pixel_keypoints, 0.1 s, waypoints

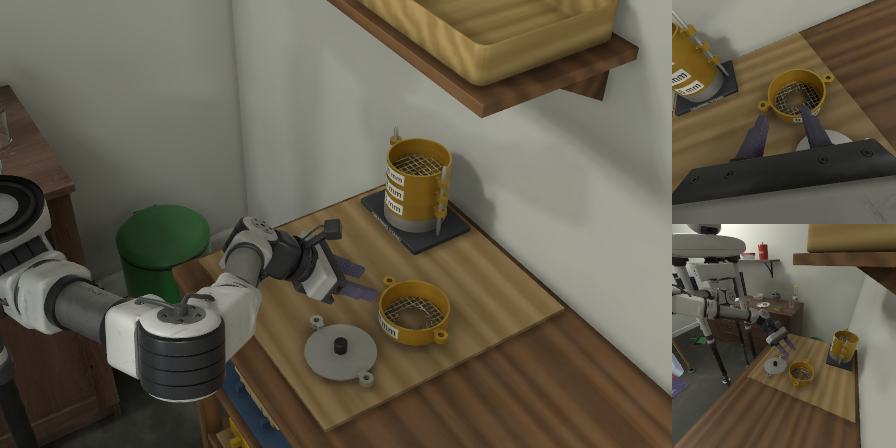R 42 94 1468, 75 29 60, 34 61 -72, 46. Camera 1138, 0 -76 -65

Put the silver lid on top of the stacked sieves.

R451618475500620480517661480
